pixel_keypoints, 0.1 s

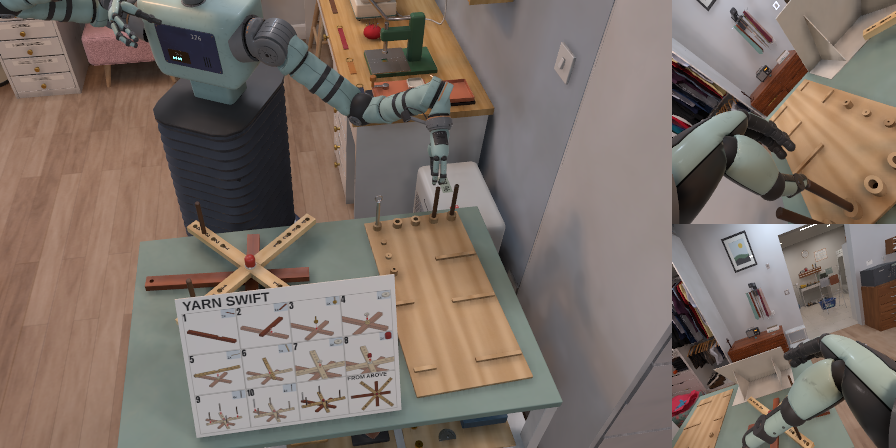R -431 -439 1391, 86 51 8, -33 65 -69, 81, tips 13 -10 103, 18 89 104, 3 90 105. L 250 -119 1536, 1 82 57, -11 -57 82, 28, tips 13 -19 104, 20 -59 106, 5 -60 105. Base. Camera 1185, -1 -70 -72

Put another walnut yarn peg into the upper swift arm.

R264168500 L605367504599423506605439503t500500500
